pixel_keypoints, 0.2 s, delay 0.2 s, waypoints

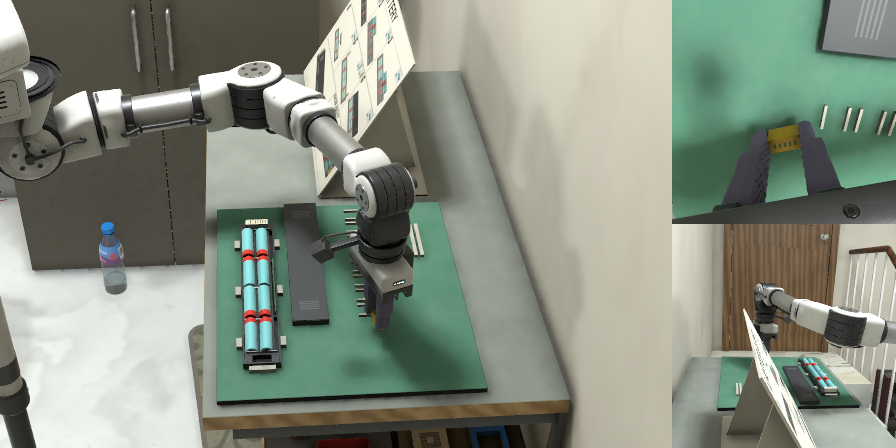R 60 130 1538, -2 78 63, -41 -58 70, 25. Camera 1115, 2 -78 -63

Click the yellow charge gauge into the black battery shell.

R539525490540633492529608489
